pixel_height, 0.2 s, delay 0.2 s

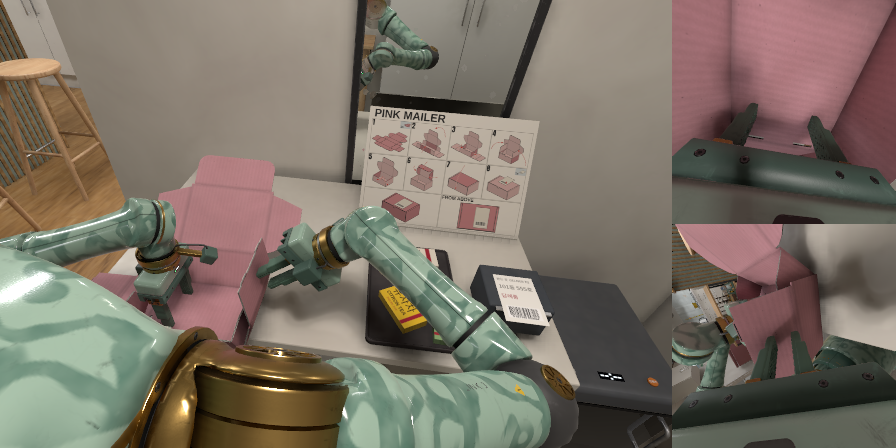R -97 475 434, -78 61 9, 61 79 -7, 20. L -288 582 449, 0 100 0, -13 0 -99, 70. Base. Camera 597, 3 63 78, 100 -5 0

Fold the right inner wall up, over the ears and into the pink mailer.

R253277111497500473530 L178305009501499500501
